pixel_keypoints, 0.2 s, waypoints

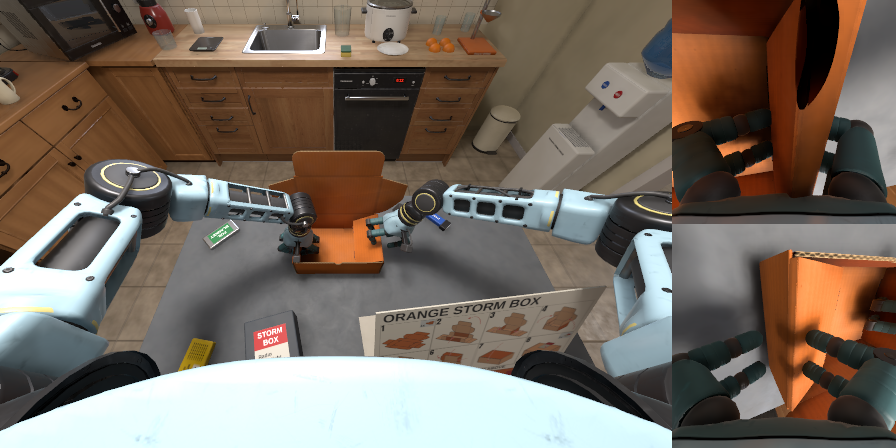R 129 50 677, -39 50 77, -92 -21 -33, 37, tips 19 -26 111, 19 27 111, -19 27 111, -19 -27 111. L -126 84 728, -19 53 83, -98 -10 -16, 4, tips 19 4 106, 19 -17 106, -19 -17 106, -19 4 106. Base. Head 0 57. Camera 663, 0 -54 -84

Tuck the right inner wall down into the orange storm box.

R552495522548527519533525541t500502499i500500501m500501501r500502499 L463513521459540518463541516t500495497i500504498m500504498r500493496 B500500500
